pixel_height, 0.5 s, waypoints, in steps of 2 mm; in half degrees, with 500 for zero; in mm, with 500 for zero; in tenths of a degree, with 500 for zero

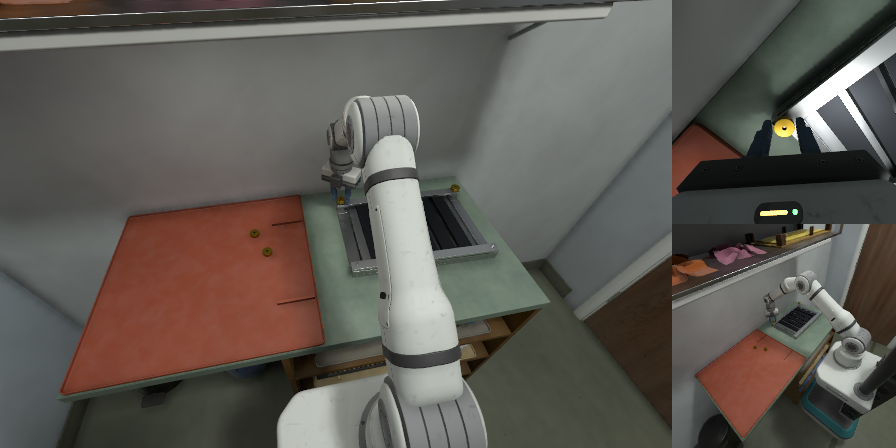R 16 646 721, 0 100 -1, 90 0 -43, 34. Base. Camera 1519, 0 73 69, 100 0 0

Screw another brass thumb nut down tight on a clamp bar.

R340198437501512500466 B500500500
